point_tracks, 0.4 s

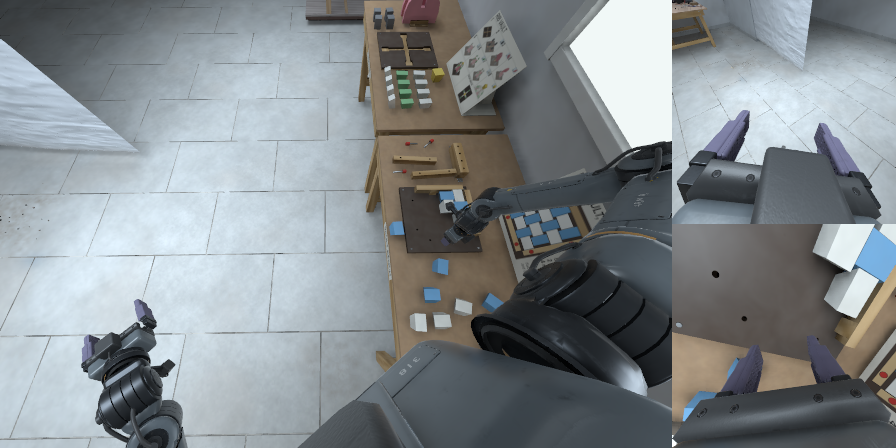R 458 52 882, 18 31 93, 83 -56 2, 63. L -508 230 521, -71 -35 60, 66 -62 43, 94. Base. Head -36 69. Camera 925, 0 -36 -93
0: (461.9, 227.4, 0.770)
1: (442.7, 242.1, 0.881)
2: (459.9, 230.3, 0.883)
10: (124.4, 358.8, 0.449)
11: (142.0, 302.9, 0.545)
12: (89.1, 342.4, 0.497)
base: (0.000, 0.000, 0.000)
head: (-0.632, 1.200)

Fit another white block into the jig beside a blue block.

0: (464.8, 261.3, 0.725)
1: (445.5, 275.4, 0.830)
2: (455.6, 256.8, 0.846)
10: (124.3, 358.9, 0.449)
11: (142.0, 303.0, 0.545)
12: (89.1, 342.5, 0.497)
